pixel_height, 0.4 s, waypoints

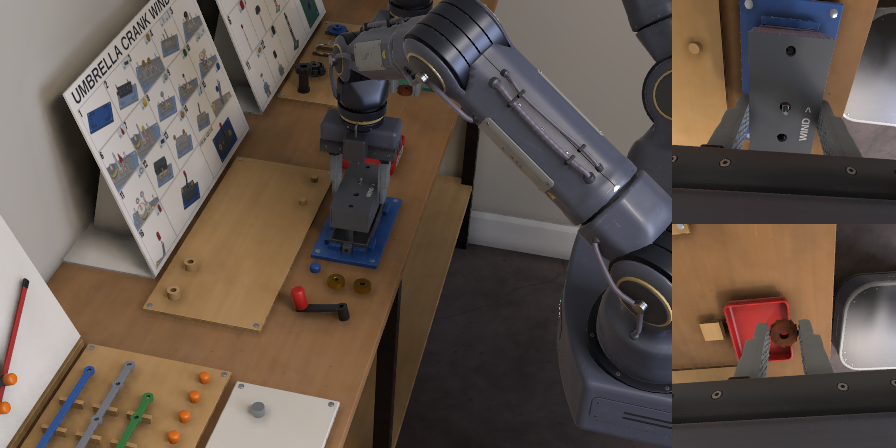R 126 901 1604, 0 100 0, 97 0 -26, 26. L 48 944 1366, 0 100 0, 97 0 -25, 57. Base. Camera 1010, 1 59 81, 100 -1 0

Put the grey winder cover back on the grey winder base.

R405085110500500500490 L358195057500500500491 B500500500
